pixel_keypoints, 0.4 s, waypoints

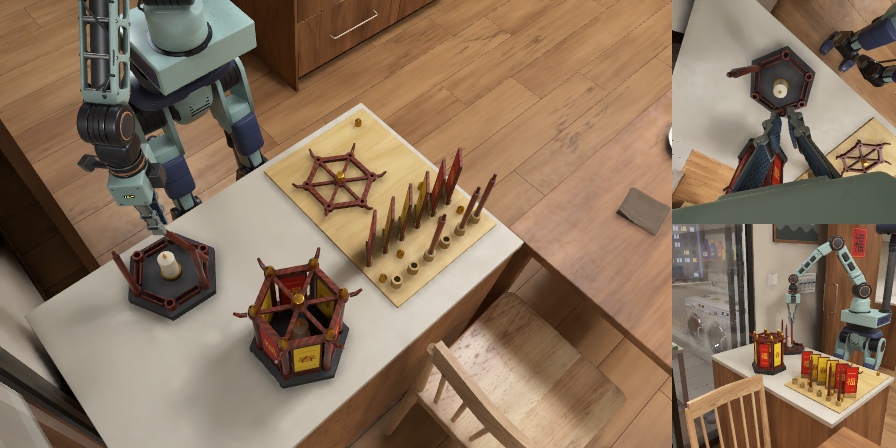R -352 -3 1117, 2 55 84, -6 -83 55, 13. Base. Camera 1190, 4 -52 -85

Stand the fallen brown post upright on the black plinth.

R324482456317542455317524452 B500500500
